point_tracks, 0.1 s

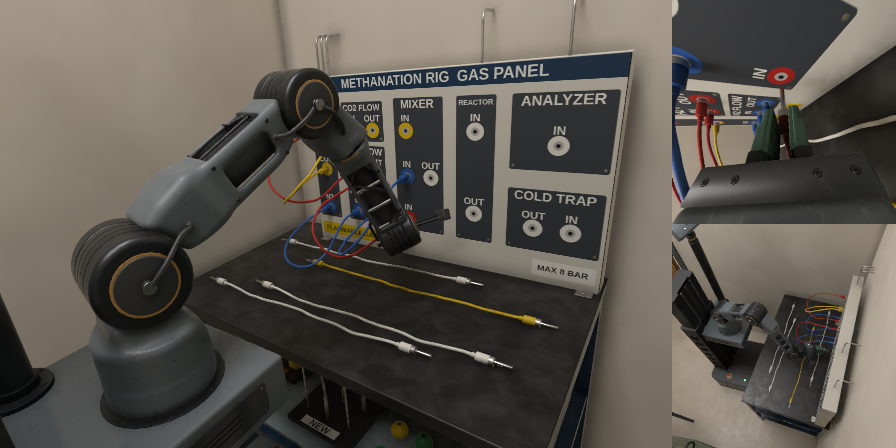R 150 3 1010, 15 -8 99, 48 88 0, 14. Base. Camera 485, -10 -93 -35
0: (397.4, 229.2, 0.891)
1: (394.2, 218.0, 1.010)
2: (401.1, 230.6, 1.010)
base: (0.000, 0.000, 0.000)

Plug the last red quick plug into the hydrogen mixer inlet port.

0: (399.5, 227.8, 0.898)
1: (397.5, 219.5, 1.016)
2: (401.5, 226.8, 1.016)
